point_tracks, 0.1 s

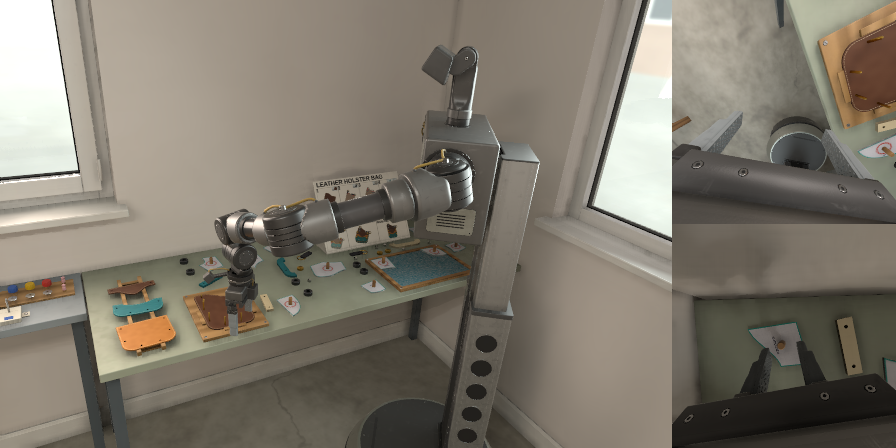R 477 -43 2388, 17 81 57, 64 34 -69, 36. L -264 265 1433, -5 91 41, 17 -39 90, 110. Base. Camera 970, 5 -91 -41
0: (435.9, 192.2, 2.320)
1: (432.9, 211.9, 2.407)
2: (442.2, 215.8, 2.369)
10: (239.4, 280.6, 1.384)
11: (248.0, 305.3, 1.492)
12: (232.4, 331.4, 1.374)
base: (0.000, 0.000, 0.000)

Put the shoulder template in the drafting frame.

0: (435.6, 195.1, 2.332)
1: (432.7, 214.6, 2.419)
2: (441.9, 218.6, 2.381)
10: (239.4, 280.7, 1.384)
11: (248.0, 305.3, 1.491)
12: (232.4, 331.5, 1.374)
